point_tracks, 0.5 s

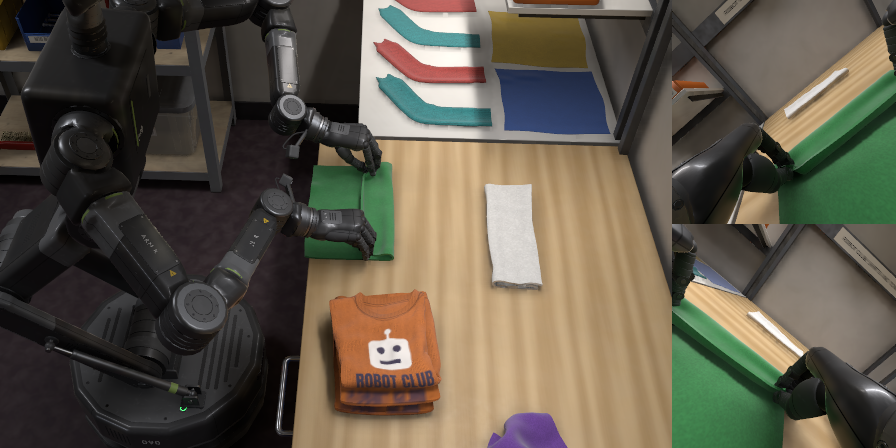R 58 43 1573, 47 58 66, 88 -36 -31, 0, tips 17 40 124, 22 53 126, 4 46 123, -13 48 121, -28 50 110. L 75 -122 1723, 47 65 60, -87 23 43, 0, tips 13 -40 125, 22 -52 126, 7 -54 127, -13 -48 122, -28 -50 109. Base. Camera 2009, 0 -68 -74
0: (336.1, 208.8, 1.493)
1: (359.2, 245.5, 1.576)
2: (367.9, 242.1, 1.570)
3: (0.017, 0.040, 0.124)
4: (0.022, 0.053, 0.126)
5: (0.004, 0.046, 0.123)
6: (-0.013, 0.048, 0.121)
7: (-0.028, 0.050, 0.110)
10: (343.7, 130.0, 1.651)
11: (364.4, 169.7, 1.727)
12: (372.4, 167.4, 1.719)
13: (0.013, -0.040, 0.125)
14: (0.022, -0.052, 0.126)
15: (0.007, -0.054, 0.127)
16: (-0.013, -0.048, 0.122)
17: (-0.028, -0.050, 0.109)
base: (0.000, 0.000, 0.000)

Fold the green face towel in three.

0: (336.2, 207.0, 1.489)
1: (352.7, 246.5, 1.576)
2: (374.8, 237.8, 1.561)
3: (0.015, 0.025, 0.124)
4: (0.021, 0.068, 0.125)
5: (0.004, 0.069, 0.125)
6: (-0.013, 0.068, 0.122)
7: (-0.028, 0.069, 0.109)
10: (343.8, 128.0, 1.646)
11: (358.5, 169.6, 1.729)
12: (378.6, 163.8, 1.708)
13: (0.015, -0.023, 0.124)
14: (0.021, -0.069, 0.125)
15: (0.004, -0.068, 0.125)
16: (-0.012, -0.068, 0.122)
17: (-0.028, -0.071, 0.109)
